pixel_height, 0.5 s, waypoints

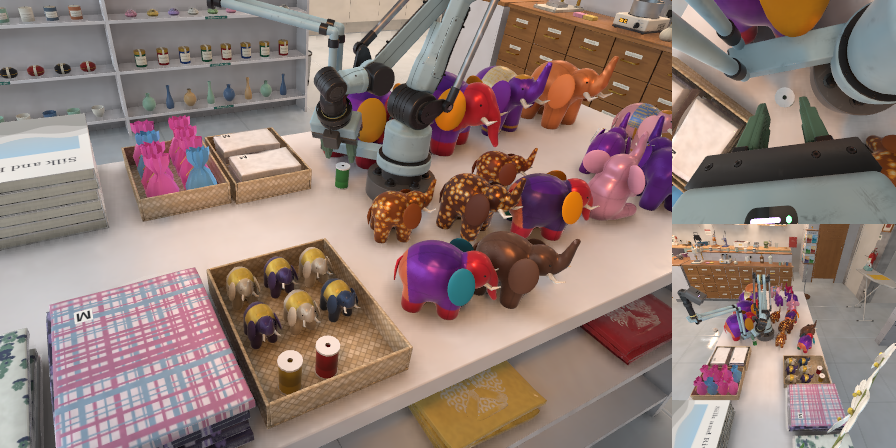R 38 465 934, 15 87 48, 96 0 -30, 43. Camera 565, 3 58 82, 100 -6 0

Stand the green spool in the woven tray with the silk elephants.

R341165055500501500512
